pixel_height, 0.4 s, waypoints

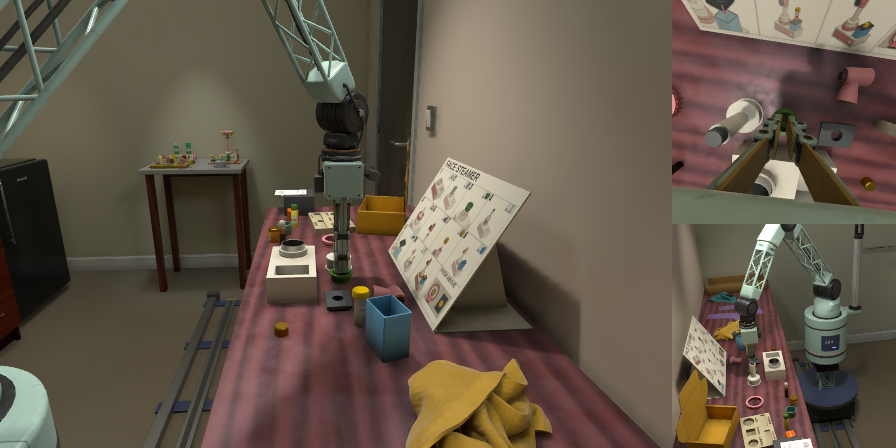R 13 374 924, 0 100 0, 8 0 -100, 10. Base. Camera 423, 0 29 96, 100 0 0

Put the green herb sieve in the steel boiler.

R333233117500494500490
